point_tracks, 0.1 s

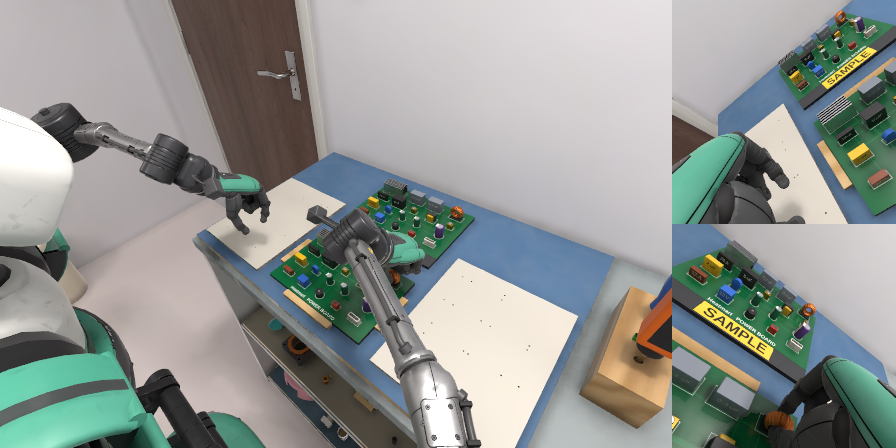R 108 100 649, 12 74 66, 72 -53 46, 0, tips 15 39 124, 16 57 125, 7 44 65, -10 42 58, -21 41 53. L -171 -2 704, 9 76 64, -68 52 -51, 17, tips 15 -25 124, 15 -70 125, 7 -43 74, -10 -40 66, -21 -39 60. Base. Camera 551, -10 -76 -64
0: (390.5, 229.7, 0.569)
1: (387.9, 277.8, 0.644)
2: (394.5, 271.6, 0.653)
3: (0.015, 0.039, 0.124)
4: (0.016, 0.057, 0.125)
5: (0.007, 0.044, 0.065)
6: (-0.010, 0.042, 0.058)
7: (-0.021, 0.041, 0.053)
10: (237.1, 172.9, 0.627)
11: (245.9, 226.6, 0.694)
12: (260.2, 217.5, 0.713)
13: (0.015, -0.025, 0.124)
14: (0.015, -0.070, 0.125)
15: (0.007, -0.043, 0.074)
16: (-0.010, -0.040, 0.066)
17: (-0.021, -0.039, 0.060)
base: (0.000, 0.000, 0.000)

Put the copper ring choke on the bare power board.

0: (390.8, 237.0, 0.578)
1: (388.0, 283.9, 0.652)
2: (394.6, 277.7, 0.662)
3: (0.017, 0.053, 0.119)
4: (0.018, 0.043, 0.120)
5: (0.007, 0.045, 0.063)
6: (-0.010, 0.043, 0.056)
7: (-0.021, 0.041, 0.052)
10: (237.5, 172.9, 0.627)
11: (246.2, 226.6, 0.695)
12: (260.4, 217.6, 0.714)
15: (0.007, -0.044, 0.074)
17: (-0.021, -0.039, 0.059)
